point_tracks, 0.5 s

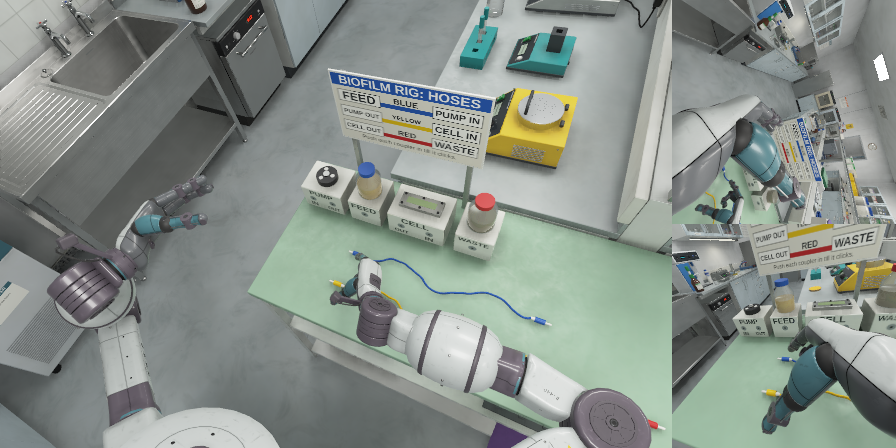R 32 150 1136, -43 18 89, 47 -79 39, 85, tips 21 -14 152, 22 129 153, 9 54 93. L -265 -45 797, 92 -38 3, 24 53 -81, 119, tips 21 13 152, 30 -130 154, 6 -130 154. Base. Camera 1153, -18 -52 -83
0: (368.4, 274.0, 1.030)
1: (337.8, 293.4, 1.115)
2: (355.3, 261.3, 1.156)
3: (0.021, -0.014, 0.152)
4: (0.022, 0.129, 0.153)
5: (0.009, 0.054, 0.093)
10: (141.0, 223.5, 0.794)
11: (197.8, 218.5, 0.740)
12: (199.7, 183.8, 0.853)
13: (0.021, 0.013, 0.152)
14: (0.030, -0.130, 0.154)
15: (0.006, -0.130, 0.154)
base: (0.000, 0.000, 0.000)

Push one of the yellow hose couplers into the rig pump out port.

0: (370.3, 282.3, 1.071)
1: (343.1, 295.9, 1.163)
2: (355.6, 273.2, 1.192)
3: (0.022, 0.004, 0.153)
4: (0.022, 0.104, 0.153)
10: (141.0, 223.4, 0.794)
11: (197.8, 218.4, 0.740)
12: (199.7, 183.7, 0.853)
